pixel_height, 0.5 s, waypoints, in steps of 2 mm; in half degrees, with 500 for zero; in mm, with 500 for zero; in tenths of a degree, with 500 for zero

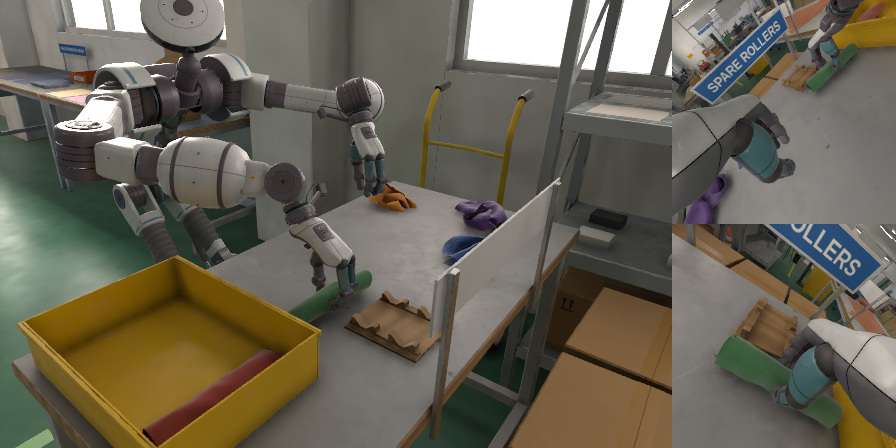R -5 569 873, -1 100 0, 70 1 -71, 36, tips 22 26 154, 30 82 155, 6 82 155. L 83 462 1238, 0 100 0, -44 0 90, 30, tips 21 -33 153, 29 -83 155, 6 -83 155. Base. Camera 1465, 0 42 91, 100 -1 0

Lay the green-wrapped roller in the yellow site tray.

R320248505500494499485t502529493i500483495m500490496 L364185501500500500501t500500500i500500500m500500500 B500500500
